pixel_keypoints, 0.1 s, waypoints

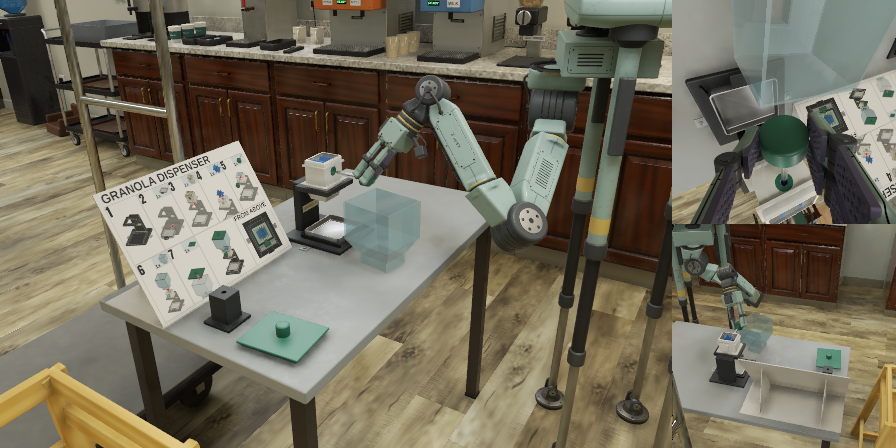R 79 -119 1434, -59 75 32, -53 -6 -84, 40. Base. Camera 686, -4 -91 -42

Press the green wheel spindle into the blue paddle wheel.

R557364506531425503521420509 B500501500
